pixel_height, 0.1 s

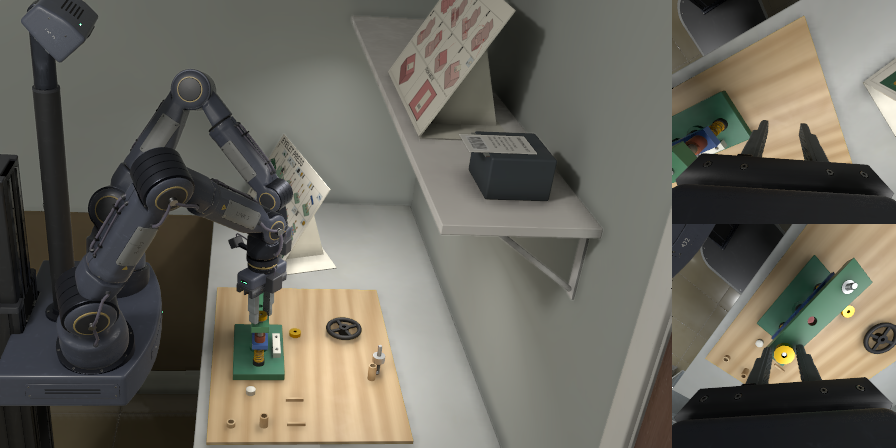R -88 1025 1501, 0 100 0, 61 0 79, 34. L -81 1080 1753, 0 100 0, 42 0 91, 44. Base. Camera 1190, 4 47 88, 100 -8 0

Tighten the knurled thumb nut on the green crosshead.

R260312166500444500500 L270274110 B500500500
